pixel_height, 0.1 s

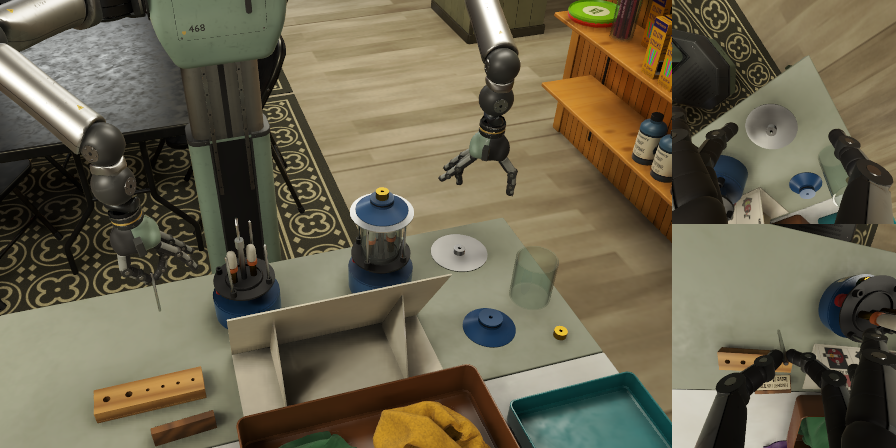R -389 936 1001, 8 100 5, 88 -10 46, 1, tips 0 -9 146, 23 90 139, 0 9 148, -23 83 142. L 342 987 1360, 0 100 -1, 92 -1 -39, 106, tips 0 63 145, 23 -102 129, 0 -61 147, -23 -101 131. Base. Camera 1146, -1 63 78, 100 2 0

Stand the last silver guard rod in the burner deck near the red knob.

R163257221501470500499t500507497i500501500m500488495r500500500 L484183159500500500499t500500500i500500500m500500500r500497497 B500500500
